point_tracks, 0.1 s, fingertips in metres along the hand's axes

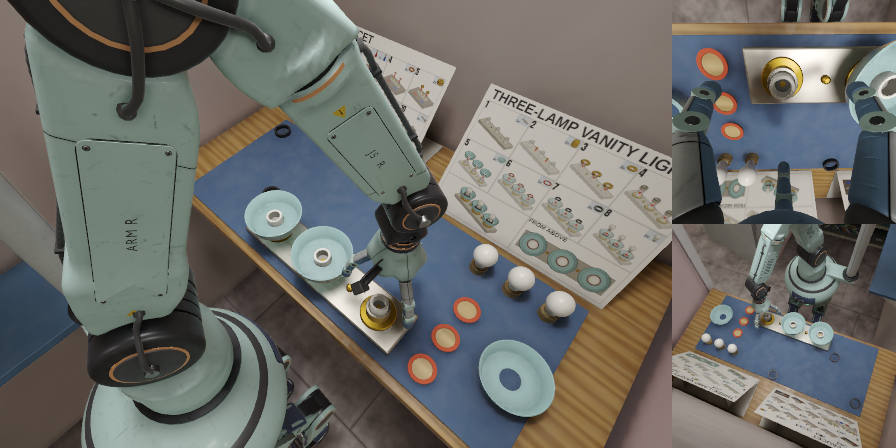R 100 104 650, 3 56 83, -28 -79 55, 142, tips 0 -82 146, 71 41 146, -71 41 147. Base. Camera 743, -4 -57 -82
0: (396.6, 246.4, 0.551)
1: (406.5, 320.7, 0.606)
2: (374.3, 243.4, 0.695)
3 thumb: (0.000, -0.082, 0.146)
4 index: (0.071, 0.041, 0.146)
5 middle: (-0.071, 0.041, 0.147)
base: (0.000, 0.000, 0.000)

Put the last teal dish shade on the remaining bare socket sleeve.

0: (427.3, 263.8, 0.540)
1: (435.2, 338.2, 0.594)
2: (398.6, 257.6, 0.683)
3 thumb: (0.000, -0.082, 0.147)
4 index: (0.071, 0.041, 0.147)
